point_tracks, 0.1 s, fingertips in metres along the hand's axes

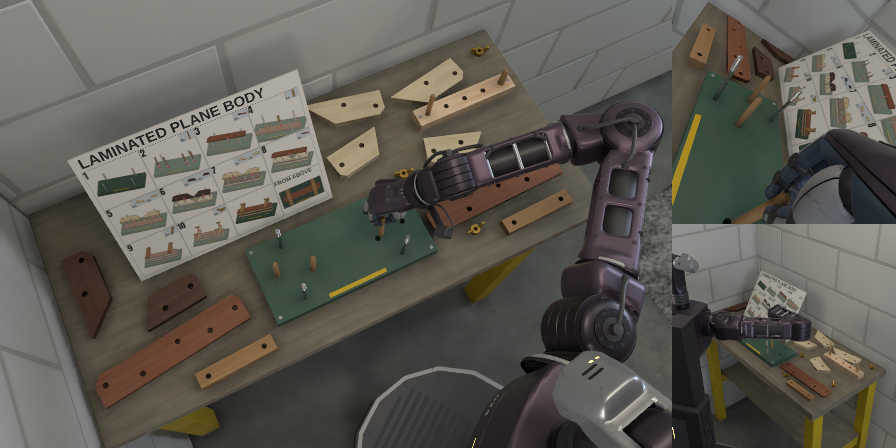R 87 -8 1131, -1 35 94, -100 -8 2, 2, tips 13 31 104, 20 46 105, 5 46 105, -9 35 49, -18 34 44. Base. Camera 1177, 1 -35 -94
0: (388.4, 192.4, 1.019)
1: (388.5, 219.1, 1.131)
2: (376.2, 218.1, 1.131)
3 thumb: (0.013, 0.031, 0.104)
4 index: (0.020, 0.046, 0.105)
5 middle: (0.005, 0.046, 0.105)
6 ring: (-0.009, 0.035, 0.049)
7 little: (-0.018, 0.034, 0.044)
base: (0.000, 0.000, 0.000)

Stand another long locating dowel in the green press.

0: (386.8, 194.6, 1.022)
1: (386.2, 221.0, 1.134)
2: (375.3, 220.2, 1.134)
3 thumb: (0.013, 0.037, 0.102)
4 index: (0.019, 0.044, 0.104)
5 middle: (0.005, 0.044, 0.104)
6 ring: (-0.009, 0.036, 0.049)
